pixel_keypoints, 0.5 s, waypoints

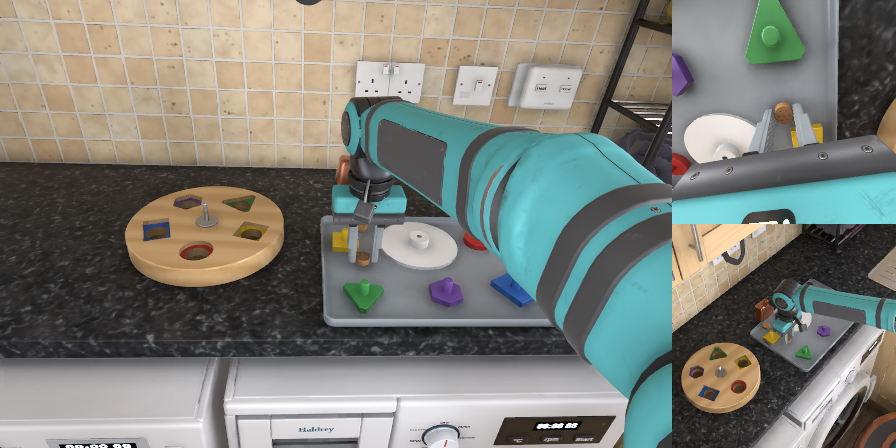R 46 50 751, -5 84 55, -100 0 -8, 26. Camera 476, 5 -84 -55

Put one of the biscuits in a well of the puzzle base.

R473401485484498486461499486
